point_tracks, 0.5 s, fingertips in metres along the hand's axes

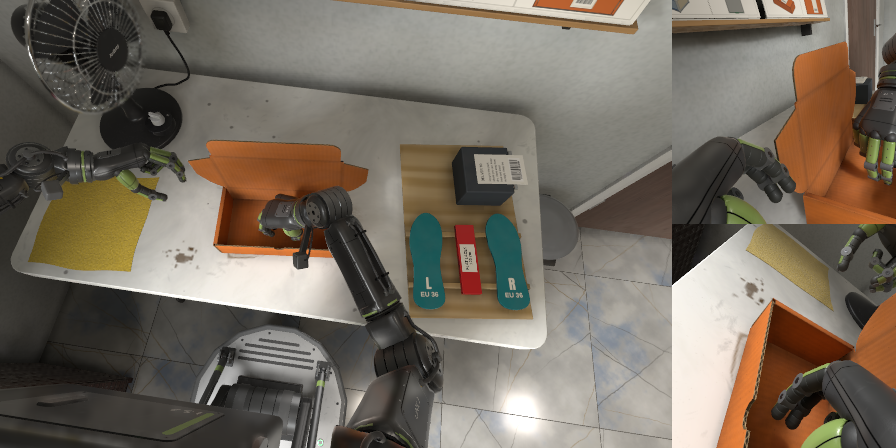R -120 20 819, -2 35 94, -95 -30 9, 36, tips 15 21 124, 24 72 125, 6 73 125, -10 40 66, -21 39 59. L -346 -80 753, 56 47 69, -68 73 6, 42, tips 14 -18 124, 24 -75 125, 7 -75 125, -9 -41 66, -22 -39 59. Base. Camera 809, 1 -35 -94
0: (275.1, 212.2, 0.706)
1: (293.9, 235.7, 0.816)
2: (270.6, 228.2, 0.821)
3 thumb: (0.015, 0.021, 0.124)
4 index: (0.024, 0.072, 0.125)
5 middle: (0.006, 0.073, 0.125)
6 ring: (-0.010, 0.040, 0.066)
7 little: (-0.021, 0.039, 0.059)
10: (113.4, 149.8, 0.671)
11: (159.8, 195.6, 0.755)
12: (179.3, 173.8, 0.752)
13 thumb: (0.014, -0.018, 0.124)
14 index: (0.024, -0.075, 0.125)
15 middle: (0.007, -0.075, 0.125)
16 ring: (-0.009, -0.041, 0.066)
17 little: (-0.022, -0.039, 0.059)
base: (0.000, 0.000, 0.000)

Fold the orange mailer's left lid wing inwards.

0: (275.2, 212.2, 0.706)
1: (294.0, 235.7, 0.817)
2: (270.7, 228.3, 0.822)
10: (112.7, 136.4, 0.695)
11: (167.5, 178.6, 0.761)
12: (180.6, 152.3, 0.764)
15 middle: (0.007, -0.075, 0.126)
16 ring: (-0.010, -0.041, 0.066)
17 little: (-0.021, -0.039, 0.059)
